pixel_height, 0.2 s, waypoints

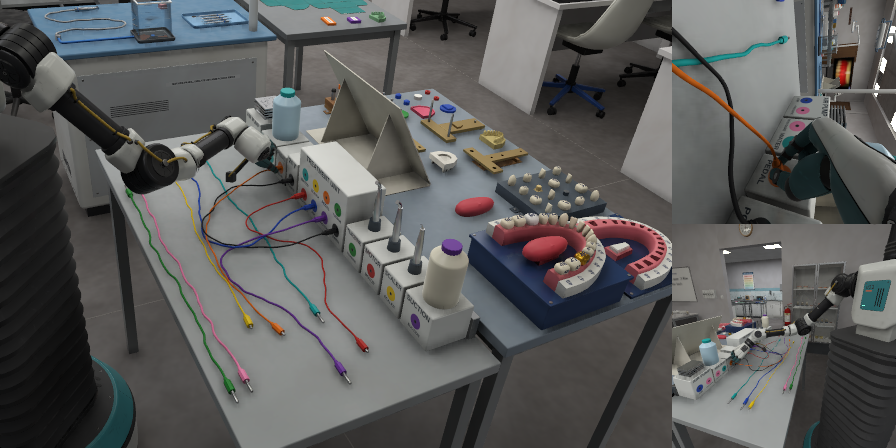R -90 970 1668, 58 71 40, -56 -1 83, 0, tips 19 37 124, 16 59 126, 7 45 63, -10 43 56, -22 42 51. Base. Camera 1022, 5 57 82, 100 -9 0

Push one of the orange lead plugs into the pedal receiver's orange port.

R276165055501500499500t502536480i508460477m500500500r500500500l500500500 B500500500
